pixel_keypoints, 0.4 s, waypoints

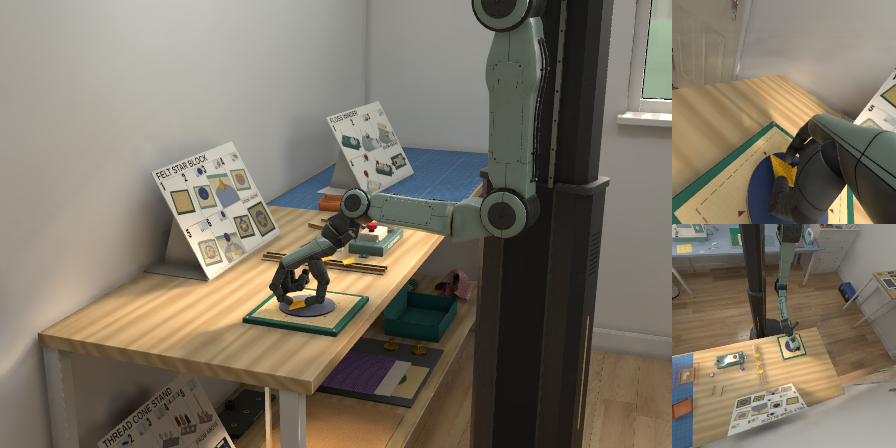R -84 182 1910, -6 99 12, -99 -7 12, 12, tips 22 33 130, 23 76 131, 8 53 80, -14 50 71. Base. Camera 746, 0 -96 -29

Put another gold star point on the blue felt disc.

R464544505468625501456623501t500502499i500497498m500500500r500500500 B500500500
